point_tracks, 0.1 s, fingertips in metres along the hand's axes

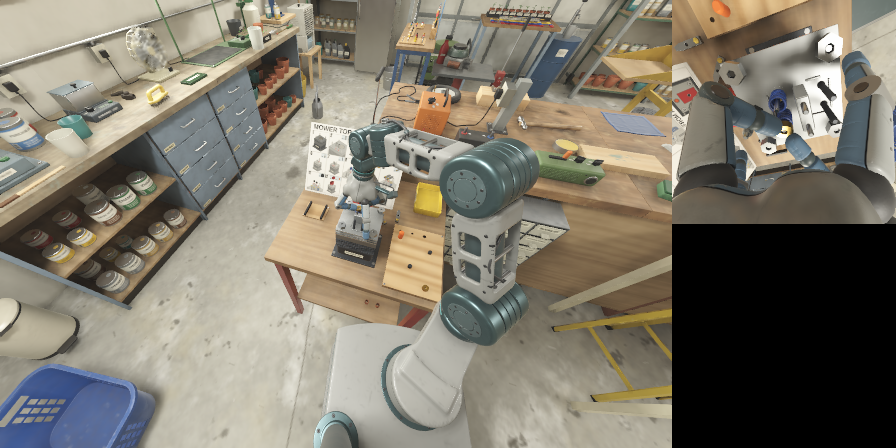R 76 -42 751, 0 60 80, -98 14 -11, 12, tips 0 -16 126, 97 0 156, 0 16 127, -97 0 156. Base. Camera 748, 0 -60 -80
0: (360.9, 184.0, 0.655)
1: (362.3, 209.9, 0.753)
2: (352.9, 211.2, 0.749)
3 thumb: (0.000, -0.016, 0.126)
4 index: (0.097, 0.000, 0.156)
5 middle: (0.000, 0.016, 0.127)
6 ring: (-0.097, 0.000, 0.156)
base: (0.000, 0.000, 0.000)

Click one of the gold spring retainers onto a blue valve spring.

0: (360.7, 185.2, 0.659)
1: (360.4, 211.1, 0.756)
2: (354.6, 211.9, 0.754)
3 thumb: (0.000, -0.014, 0.125)
5 middle: (0.000, 0.012, 0.124)
